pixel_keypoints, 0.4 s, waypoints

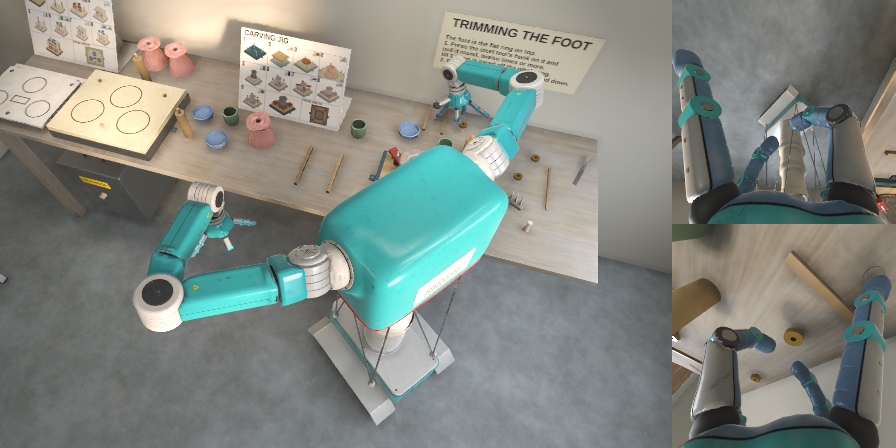R 476 -401 1644, 33 61 72, 41 -78 47, 28, tips 0 -21 111, 93 0 112, 0 20 111, -96 0 109. L -318 45 1239, -1 52 85, -55 -72 43, 22, tips 0 18 111, 94 0 110, 0 -17 111, -94 0 110. Base. Camera 1256, 0 -52 -86

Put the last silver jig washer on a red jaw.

R608300515604345520604329525t500500500i503500497m500501500r499500500 L379489500384512502392532499t500500500i502500498m500500500r498500498 B500500500
